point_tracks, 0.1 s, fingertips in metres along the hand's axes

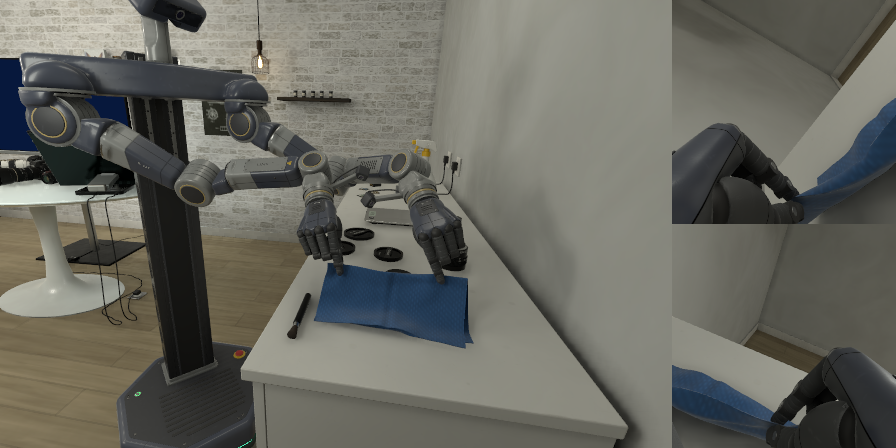R 6 82 613, 27 96 0, -16 4 -99, 0, tips 15 40 125, 16 54 126, 6 45 63, -10 43 56, -22 42 51. L 186 90 578, 30 95 0, 15 -5 99, 0, tips 16 -39 125, 18 -53 126, 6 -45 63, -10 -43 56, -22 -42 51. Camera 346, 3 -95 -31
0: (321.0, 204.9, 0.613)
1: (338.8, 265.4, 0.623)
2: (337.2, 267.3, 0.603)
3 thumb: (0.015, 0.040, 0.125)
4 index: (0.016, 0.054, 0.126)
5 middle: (0.006, 0.045, 0.063)
6 ring: (-0.010, 0.043, 0.056)
7 little: (-0.022, 0.042, 0.051)
10: (419.5, 209.2, 0.578)
11: (438.9, 272.7, 0.588)
12: (440.8, 274.9, 0.568)
13 thumb: (0.016, -0.039, 0.125)
14 index: (0.018, -0.053, 0.126)
15 middle: (0.006, -0.045, 0.063)
16 ring: (-0.010, -0.043, 0.056)
17 little: (-0.022, -0.042, 0.051)

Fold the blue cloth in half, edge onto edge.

0: (323.6, 216.1, 0.652)
1: (340.5, 273.6, 0.655)
2: (339.3, 274.9, 0.635)
3 thumb: (0.016, 0.053, 0.121)
4 index: (0.018, 0.040, 0.121)
6 ring: (-0.011, 0.043, 0.055)
7 little: (-0.021, 0.041, 0.052)
10: (418.2, 221.9, 0.621)
11: (435.7, 282.2, 0.624)
12: (437.6, 283.9, 0.604)
13 thumb: (0.016, -0.054, 0.120)
14 index: (0.018, -0.040, 0.121)
17 little: (-0.021, -0.042, 0.051)
